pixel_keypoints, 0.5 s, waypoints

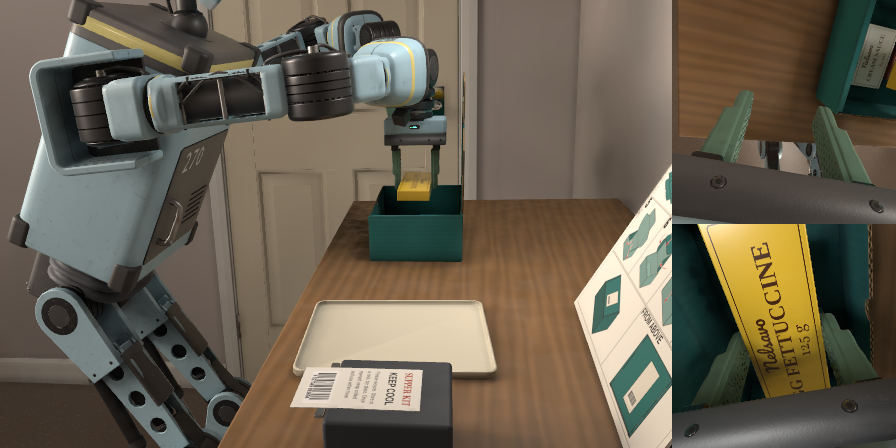R 150 -78 1305, 4 97 26, -98 0 18, 56. L 135 -197 1517, 19 98 6, -21 10 -97, 50. Base. Camera 390, -5 -96 -26

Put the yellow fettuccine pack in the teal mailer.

R578340507598435507561436507 L550282500
